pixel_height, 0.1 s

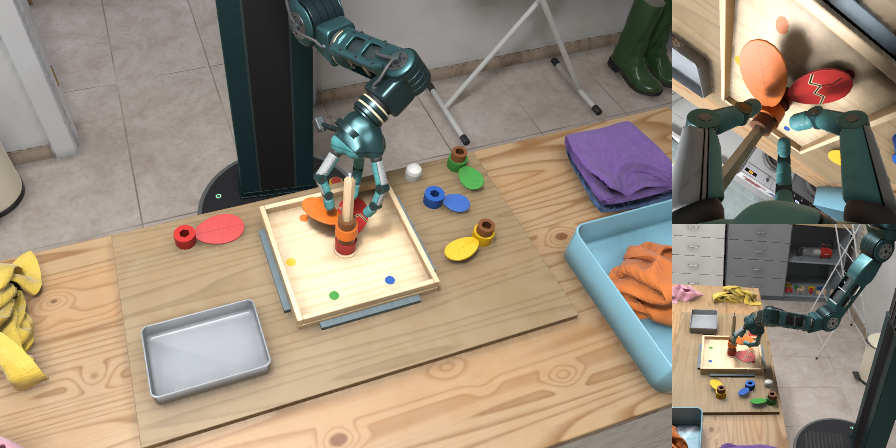R 48 852 723, -9 88 -47, 93 24 26, 45, tips 0 -39 152, 14 8 138, -33 19 153. Camera 966, 2 78 62, 100 -3 0

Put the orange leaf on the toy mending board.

R348210111501501500501t500500500i500500500m500500500
